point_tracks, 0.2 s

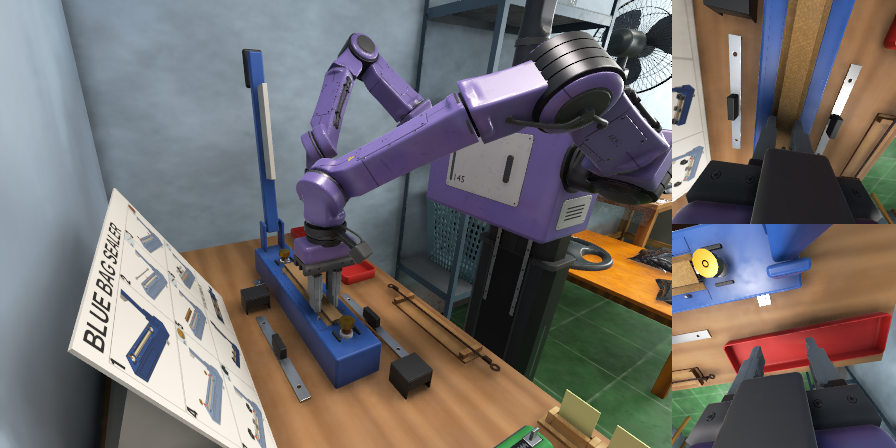R -44 11 857, -3 93 37, -49 -34 80, 60. L -22 138 608, -3 93 37, 88 -15 46, 23. Base. Camera 1231, 3 -93 -37
0: (318.1, 181.4, 0.812)
1: (324.9, 233.1, 0.824)
2: (310.7, 222.1, 0.889)
10: (324.1, 238.6, 0.564)
11: (333.2, 296.4, 0.618)
12: (312.1, 302.4, 0.598)
base: (0.000, 0.000, 0.000)

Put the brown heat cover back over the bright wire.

0: (318.0, 181.4, 0.812)
1: (324.8, 233.2, 0.824)
2: (310.6, 222.2, 0.889)
10: (324.2, 240.6, 0.565)
11: (332.4, 298.3, 0.619)
12: (312.9, 303.9, 0.601)
